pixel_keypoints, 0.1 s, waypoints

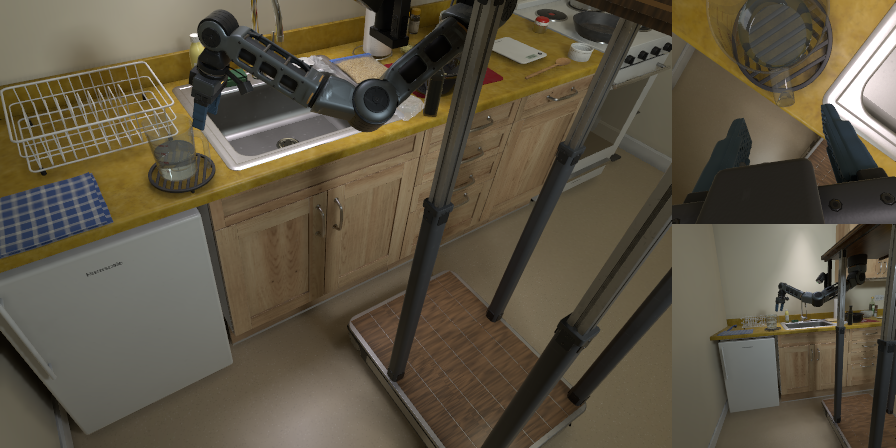R -319 -264 1133, -32 64 70, 22 -67 71, 65. Camera 1723, 4 -72 -69

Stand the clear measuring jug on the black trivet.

R377271494363348495377322495
